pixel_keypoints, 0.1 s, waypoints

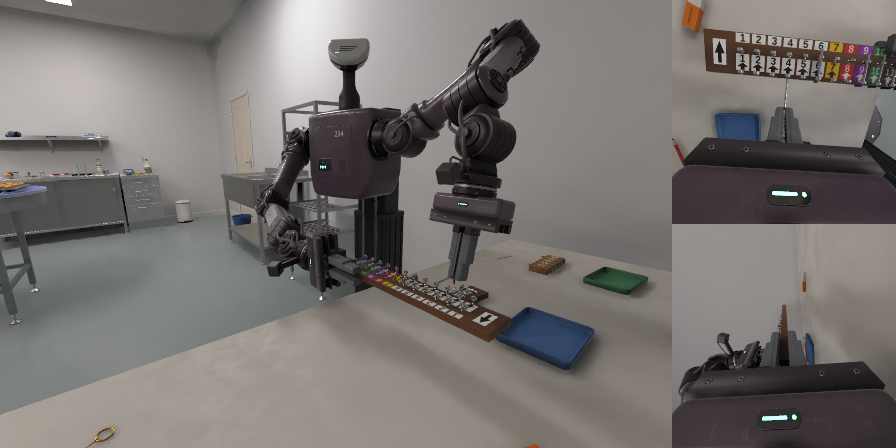R 31 90 545, 58 17 -80, 6 97 25, 12. L 194 76 490, -15 98 10, -58 -17 80, 2. Camera 295, -2 -97 -23

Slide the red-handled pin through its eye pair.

R480549500516566503516582497 L636457504616566500626571508
